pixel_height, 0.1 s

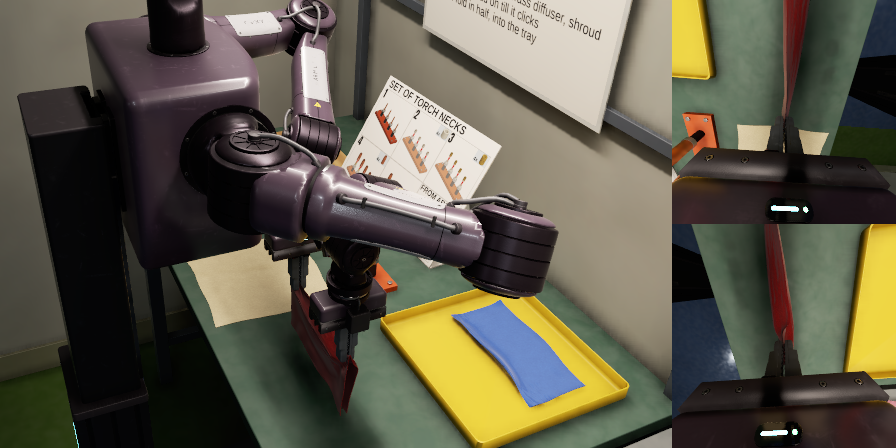R 43 834 911, 0 100 0, 91 0 42, 2. L -40 836 1095, 0 100 0, -91 0 -42, 2. Base. Camera 970, 2 54 84, 100 -3 0

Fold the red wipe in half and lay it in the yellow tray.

R352340159500499499501 L303271158501500499499 B500500500
